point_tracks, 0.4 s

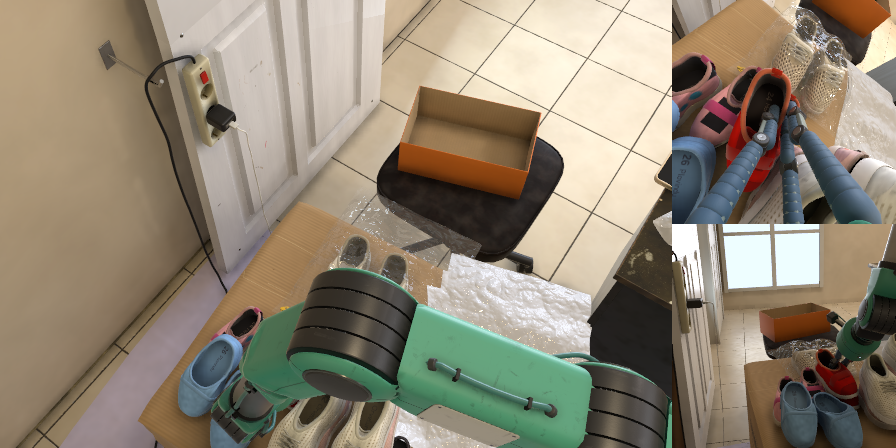R -56 250 1443, 33 -20 92, 54 -76 -36, 15. Camera 1479, -1 -51 -86
0: (283.7, 368.9, 1.332)
1: (302.8, 351.9, 1.449)
2: (311.8, 340.0, 1.437)

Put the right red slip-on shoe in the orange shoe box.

0: (289.0, 344.3, 1.300)
1: (307.9, 329.3, 1.416)
2: (315.2, 318.9, 1.407)
